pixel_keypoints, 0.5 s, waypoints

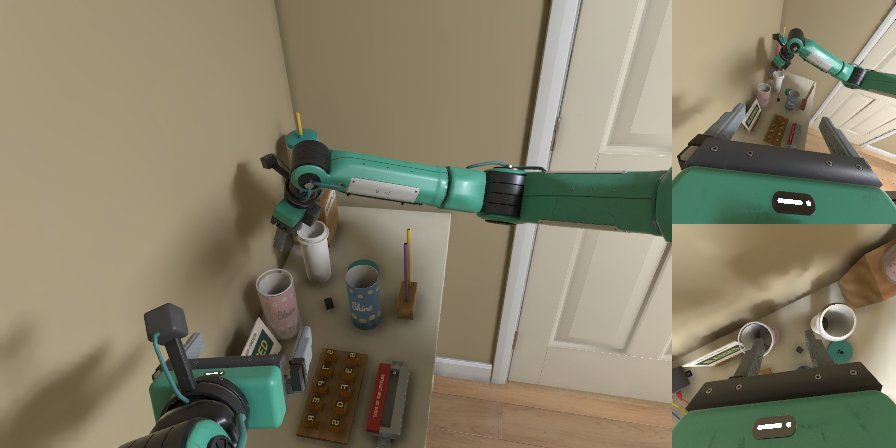R -100 21 1080, -26 61 75, 48 -59 64, 60. L -93 127 551, 9 -24 97, 99 -8 -11, 110. Base. Camera 926, -10 -76 -64

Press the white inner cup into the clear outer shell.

R491437563463506562499468566 L379771501
